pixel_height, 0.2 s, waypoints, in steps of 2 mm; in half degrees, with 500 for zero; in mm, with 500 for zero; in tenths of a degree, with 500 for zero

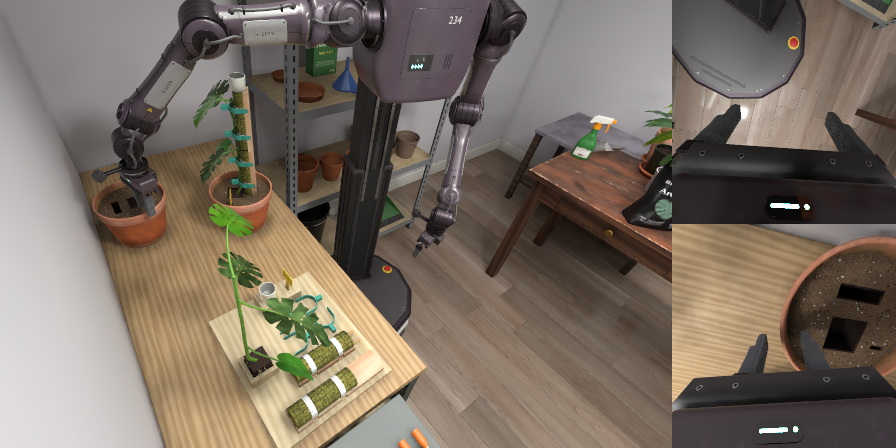R -493 720 801, -4 100 -3, -78 -1 63, 42. L 426 998 985, 0 96 28, 68 -20 70, 110. Base. Camera 1665, 5 68 73, 100 -8 0

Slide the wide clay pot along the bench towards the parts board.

R147210465500500500500 L424244333 B500500500
